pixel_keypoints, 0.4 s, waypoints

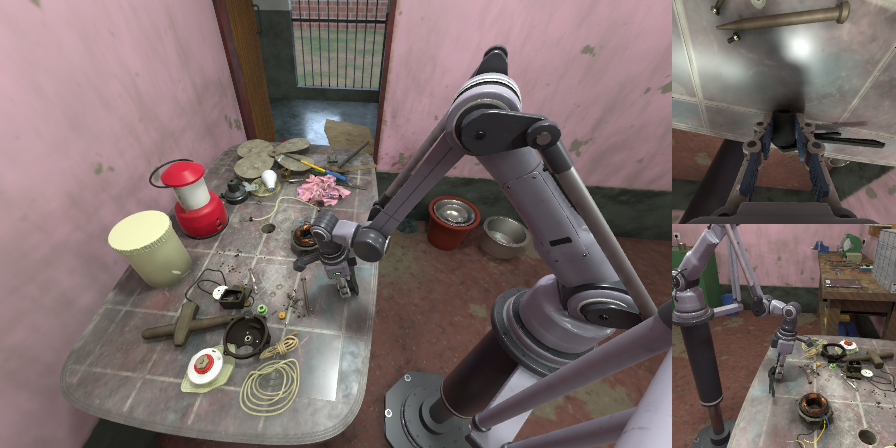R 22 164 732, 19 67 72, -9 -71 69, 26. Camera 1388, 0 -70 -71

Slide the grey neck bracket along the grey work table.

R499552504508600508506582500
